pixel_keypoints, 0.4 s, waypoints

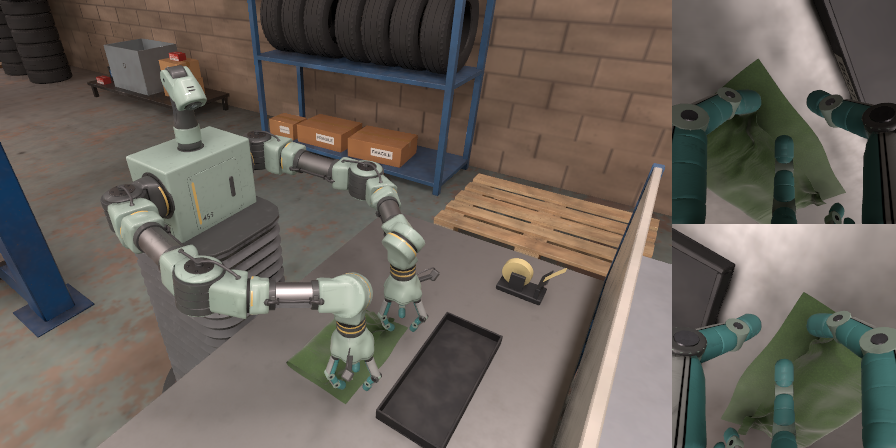R 41 338 946, 7 86 51, -80 -26 55, 44, tips 0 -30 147, 26 15 146, -26 15 147. L 166 245 1085, 7 86 50, 80 26 -55, 44, tips 0 30 146, 26 -15 146, -26 -15 146. Base. Camera 854, -1 -84 -54

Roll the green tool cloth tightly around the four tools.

R515677509529744510508726506i500500500m500500500 L565596506575657508555645504t500499500i500500500m500500500 B500500500
